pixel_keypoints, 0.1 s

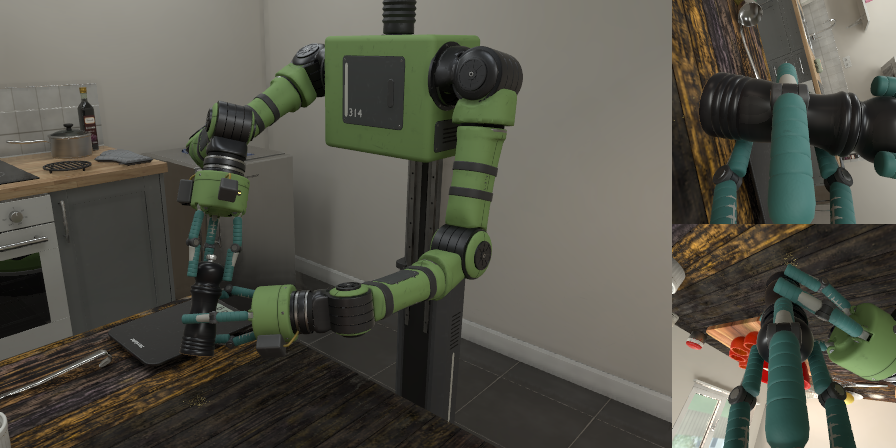R -190 71 837, -12 98 -14, 62 18 76, 46. L -204 141 839, -99 8 15, -13 -92 -37, 62. Camera 509, 0 -95 -31

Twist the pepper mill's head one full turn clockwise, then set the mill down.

R385452500354565522392572479 L442632509359606502368668498
